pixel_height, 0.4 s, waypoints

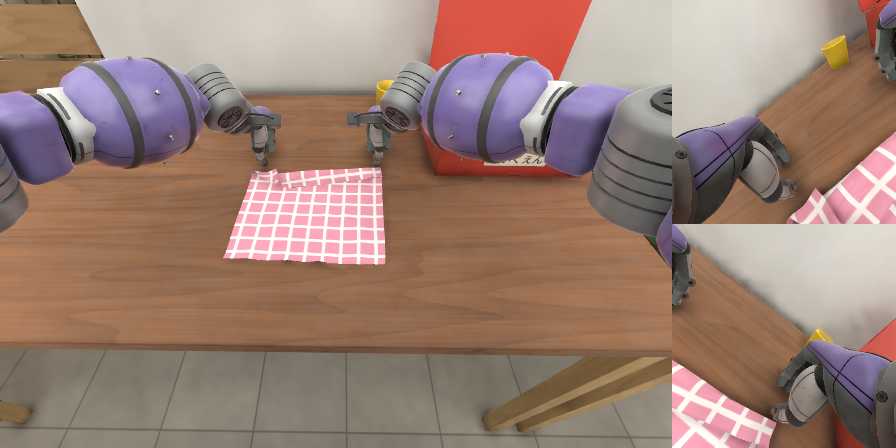R 83 402 553, 0 100 10, -7 -10 99, 26, tips 15 26 124, 21 67 126, 4 68 125, -12 68 122. L -148 403 553, 1 99 10, -7 10 -99, 26, tips 15 -26 124, 21 -67 125, 4 -67 125, -13 -68 121. Base. Head 0 49. Camera 426, 0 75 66, 100 0 0

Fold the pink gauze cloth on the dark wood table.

R376140053t500500500i500500500m500500500r500500500 L262141052501500500500t500501500i500499500m500500500r500500500
